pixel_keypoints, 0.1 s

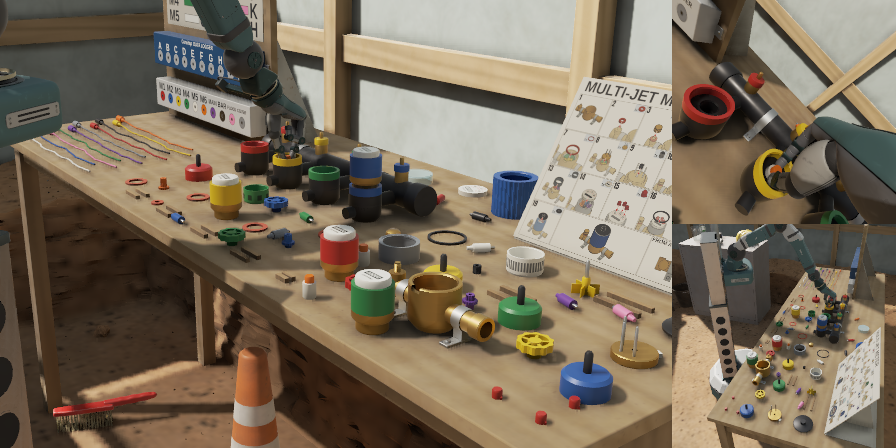R -99 -141 1788, -1 95 32, 75 -21 63, 2, tips 16 35 124, 16 59 125, 7 45 63. Base. Camera 504, 1 -95 -32

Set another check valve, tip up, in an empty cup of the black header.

R450299497446388496456385498t499497500i499503500m500499501 B500500500
